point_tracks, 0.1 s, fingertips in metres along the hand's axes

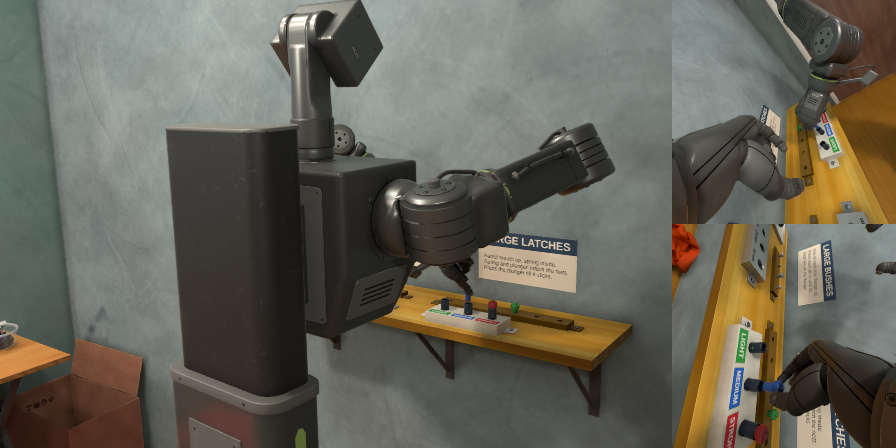R 261 130 1480, 60 77 24, -11 -22 97, 4, tips 13 26 104, 13 52 105, 4 34 73, -8 34 51, -17 33 46. L 124 -10 1556, 17 97 15, -93 11 34, 25, tips 13 -13 104, 13 -65 106, 5 -36 63, -8 -33 55, -18 -33 50. Camera 504, -3 -98 -20
0: (431.6, 242.3, 1.451)
1: (467.1, 289.6, 1.468)
2: (463.7, 286.0, 1.491)
3 thumb: (0.013, 0.026, 0.104)
4 index: (0.013, 0.052, 0.105)
5 middle: (0.004, 0.034, 0.073)
6 ring: (-0.008, 0.034, 0.051)
7 little: (-0.017, 0.033, 0.046)
10: (384.7, 162.1, 1.538)
11: (383.6, 219.4, 1.564)
12: (404.1, 217.0, 1.549)
13 thumb: (0.013, -0.013, 0.104)
14 index: (0.013, -0.065, 0.106)
15 middle: (0.005, -0.036, 0.063)
16 ring: (-0.008, -0.033, 0.055)
17 little: (-0.018, -0.033, 0.050)

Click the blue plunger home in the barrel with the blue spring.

0: (431.4, 242.9, 1.451)
1: (466.7, 289.7, 1.470)
2: (463.9, 286.6, 1.490)
3 thumb: (0.014, 0.039, 0.100)
4 index: (0.015, 0.040, 0.101)
5 middle: (0.004, 0.033, 0.075)
7 little: (-0.018, 0.033, 0.047)
10: (384.5, 162.0, 1.538)
11: (383.4, 219.4, 1.564)
12: (403.9, 217.0, 1.549)
